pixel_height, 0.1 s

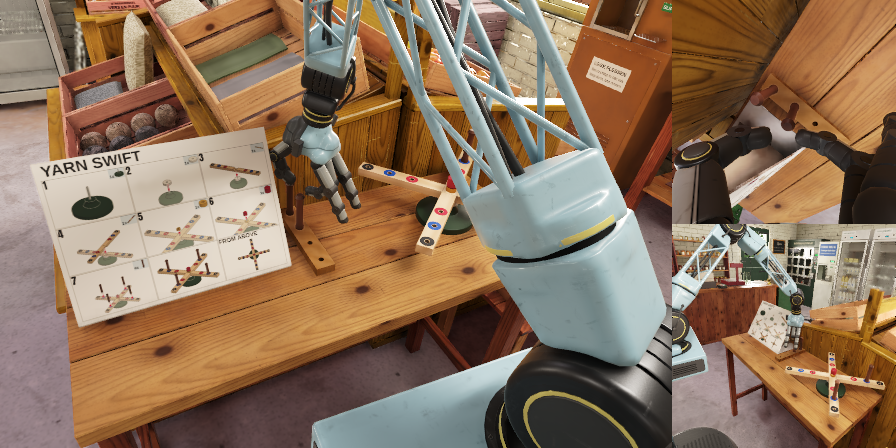R -47 572 853, -18 98 10, 86 21 -46, 28, tips 0 -27 158, 30 124 157, 0 24 160, -30 124 157. Base. Camera 705, 4 62 79, 100 -6 0

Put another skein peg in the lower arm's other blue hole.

R299189125500500500499t500500500i500500500m500500500r500500501 B500500500
